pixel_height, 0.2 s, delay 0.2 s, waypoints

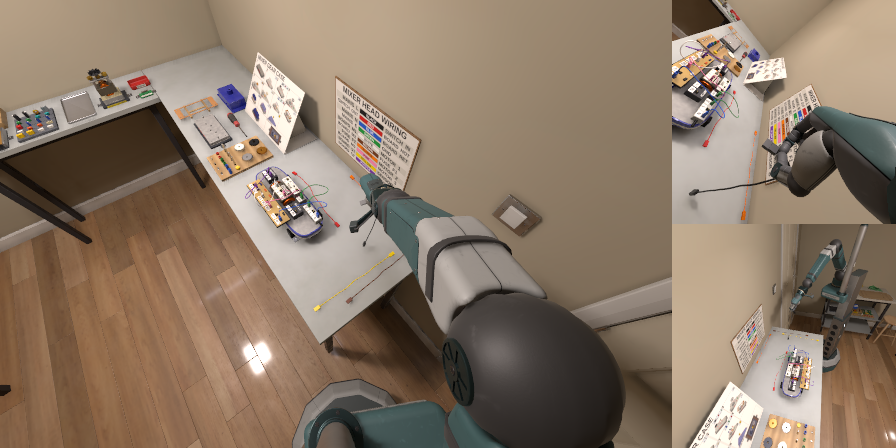R 98 603 455, 14 96 25, -26 -21 94, 0, tips 18 38 107, 19 50 108, 6 45 62. Base. Head 82 58. Camera 931, 0 85 53, 100 0 0

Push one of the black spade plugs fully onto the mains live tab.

R370199328500500501500t501515491i503487490m500501499 B393513353 E497500
